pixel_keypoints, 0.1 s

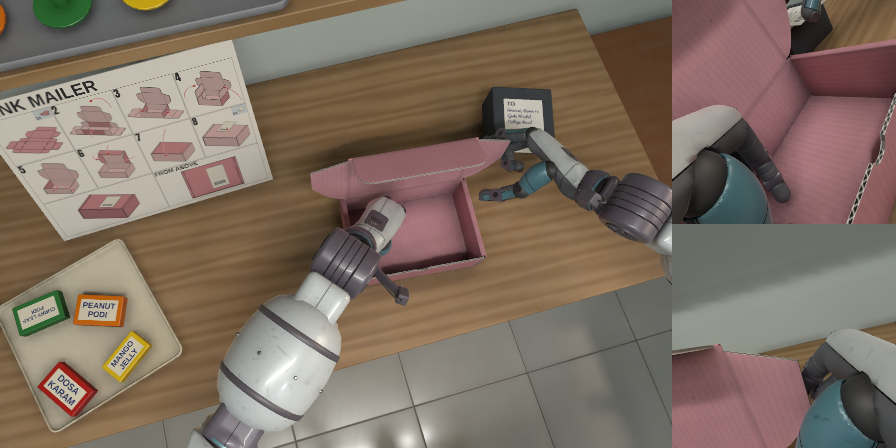R 271 -97 950, -74 19 64, 0 -96 28, 45, tips 21 13 154, 21 103 155, 8 55 92. L 82 27 1019, -1 27 96, -45 86 -24, 12, tips 21 -35 153, 23 -80 155, 9 -54 93. Camera 1007, 2 -28 -96

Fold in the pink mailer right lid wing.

R714389503649445502646390504t500500500i500500500m500500501 L546497517538531516543515514t498497500i500498501m500500500
